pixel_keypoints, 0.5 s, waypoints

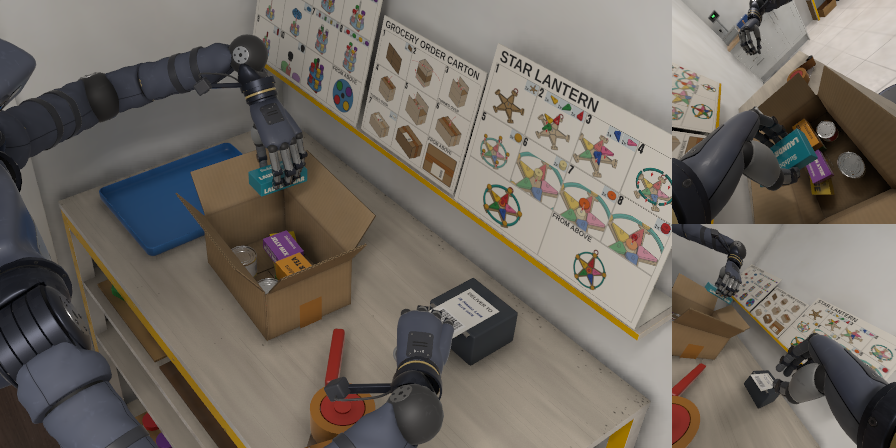R 113 172 1281, 10 21 97, 12 -97 19, 11, tips 15 34 124, 21 60 126, 4 60 125, -13 60 122, -28 62 110. L -119 -93 1611, 0 78 62, -52 -53 67, 44, tips 16 -15 124, 22 -74 125, 4 -74 125, -12 -74 122, -27 -71 109. Base. Camera 1993, 0 -78 -62

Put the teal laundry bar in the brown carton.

R574661500574689500576654500t500500500m500500500r500500500l500500500 L436416542433482537445502544t500482497i500509499m500506499r500503499l500499500
